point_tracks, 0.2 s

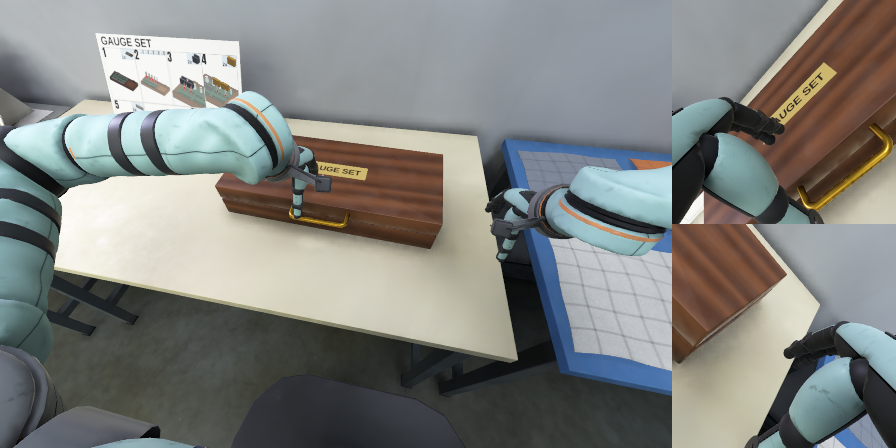R 272 11 449, 2 59 81, 20 -79 58, 81, tips 12 -10 103, 18 89 104, 3 89 105. L -54 -58 472, 3 60 80, -20 79 -58, 81, tips 12 10 103, 18 -89 104, 3 -89 105. Base. Head 11 46. Camera 515, -3 -60 -80
0: (537.6, 177.7, 0.352)
1: (500.5, 255.1, 0.420)
2: (491.5, 206.9, 0.478)
3: (0.012, -0.010, 0.103)
4: (0.018, 0.089, 0.104)
5: (0.003, 0.089, 0.105)
10: (294.5, 131.8, 0.376)
11: (296.7, 212.3, 0.443)
12: (311.6, 171.4, 0.501)
13: (0.012, 0.010, 0.103)
14: (0.018, -0.089, 0.104)
15: (0.003, -0.089, 0.105)
base: (0.000, 0.000, 0.000)
head: (0.201, 0.800)

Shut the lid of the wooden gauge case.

0: (537.4, 177.6, 0.352)
1: (500.5, 255.0, 0.420)
2: (491.4, 206.9, 0.478)
3: (0.013, -0.010, 0.103)
10: (294.6, 131.7, 0.376)
11: (296.7, 212.2, 0.443)
12: (311.7, 171.4, 0.502)
base: (-0.001, 0.000, 0.000)
